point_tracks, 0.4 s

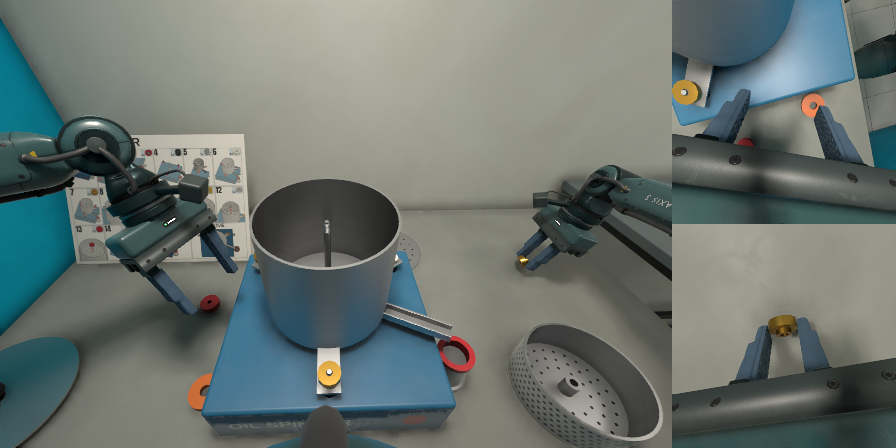R 443 81 627, -33 73 60, 2 -63 78, 29. L -182 87 391, 38 82 42, -43 56 -71, 70. Base. Head -2 38. Camera 489, 0 -79 -62
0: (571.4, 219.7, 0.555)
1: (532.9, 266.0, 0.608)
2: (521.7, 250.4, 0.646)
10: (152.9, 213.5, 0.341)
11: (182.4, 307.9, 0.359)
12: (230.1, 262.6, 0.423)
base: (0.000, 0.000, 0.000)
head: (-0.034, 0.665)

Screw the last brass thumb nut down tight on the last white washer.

0: (576.0, 230.7, 0.550)
1: (524.0, 269.1, 0.598)
2: (515.8, 256.5, 0.628)
10: (152.9, 213.5, 0.341)
11: (182.3, 308.0, 0.359)
12: (230.0, 262.7, 0.423)
head: (-0.033, 0.665)
